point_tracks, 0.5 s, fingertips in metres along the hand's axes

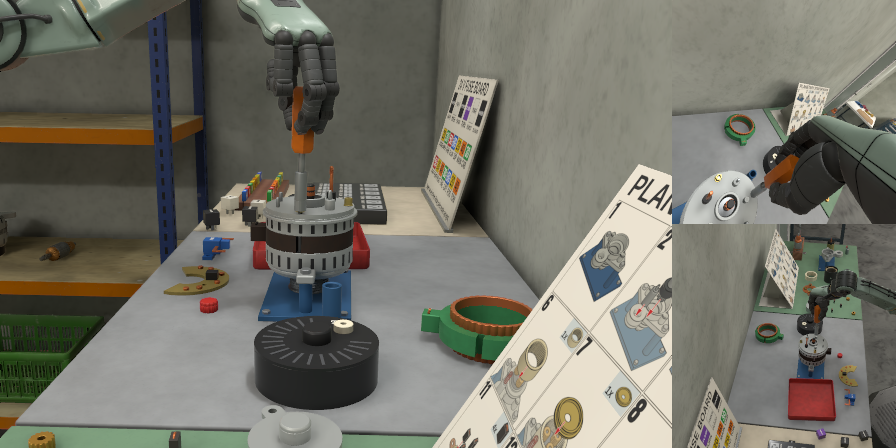R -43 -132 792, -1 97 25, 50 22 -83, 26, tips 20 34 148, 30 79 150, 8 78 149, -13 48 80. Base. Camera 323, 2 -97 -25
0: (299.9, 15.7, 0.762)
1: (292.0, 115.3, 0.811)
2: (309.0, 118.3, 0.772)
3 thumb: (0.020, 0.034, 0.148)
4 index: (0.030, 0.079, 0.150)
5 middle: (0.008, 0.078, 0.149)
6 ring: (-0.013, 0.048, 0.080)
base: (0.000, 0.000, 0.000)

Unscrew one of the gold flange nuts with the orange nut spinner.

0: (300.4, 15.5, 0.762)
1: (292.7, 115.9, 0.800)
2: (307.5, 117.2, 0.784)
3 thumb: (0.021, 0.047, 0.145)
4 index: (0.030, 0.071, 0.148)
5 middle: (0.008, 0.071, 0.147)
6 ring: (-0.013, 0.048, 0.076)
